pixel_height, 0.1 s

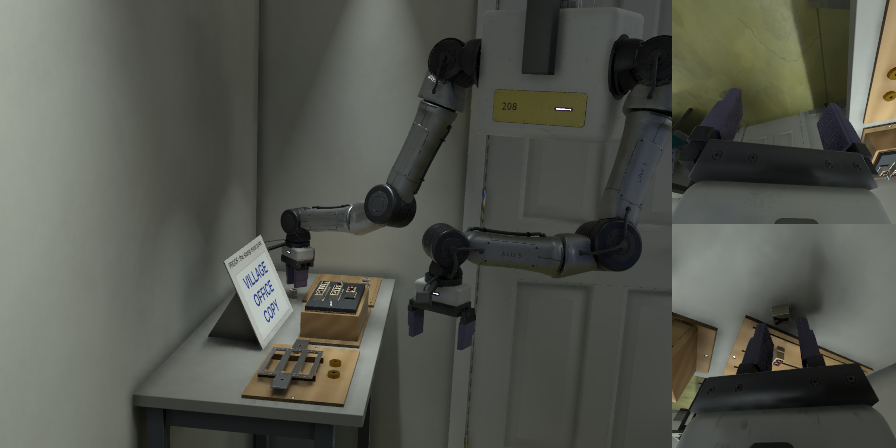R -91 573 2050, 0 100 0, -53 0 85, 32. L 212 474 1353, 0 100 0, -79 0 62, 94. Base. Camera 612, 1 19 98, 100 -3 0

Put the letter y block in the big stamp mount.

R296285025 B500500500
